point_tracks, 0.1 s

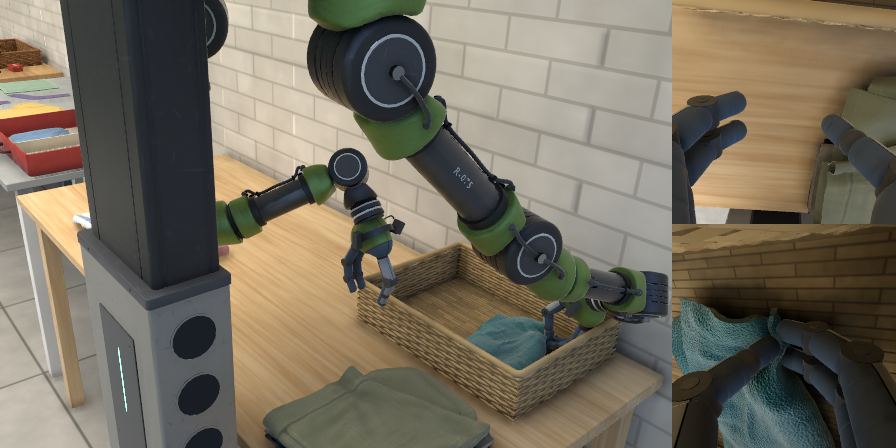R 442 233 1344, -27 70 66, 56 67 -49, 0, tips 0 -11 145, 12 3 146, -12 4 147. L 64 128 1272, -2 91 41, 62 33 -71, 54, tips 0 36 145, 12 -35 146, -12 -35 146. Base. Camera 777, 2 -91 -41
0: (584.1, 301.1, 1.265)
1: (549.7, 334.4, 1.349)
2: (556.8, 341.9, 1.339)
3: (0.000, -0.011, 0.145)
4: (0.012, 0.003, 0.146)
5: (-0.012, 0.004, 0.147)
10: (370.8, 233.0, 1.224)
11: (381.2, 297.6, 1.246)
12: (355.8, 282.2, 1.299)
13: (0.000, 0.036, 0.145)
14: (0.012, -0.035, 0.146)
15: (-0.012, -0.035, 0.146)
base: (0.000, 0.000, 0.000)

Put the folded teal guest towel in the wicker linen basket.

0: (583.4, 299.1, 1.264)
1: (549.9, 333.4, 1.347)
2: (557.2, 340.7, 1.337)
3: (0.000, 0.015, 0.130)
4: (0.012, -0.017, 0.135)
5: (-0.012, -0.019, 0.134)
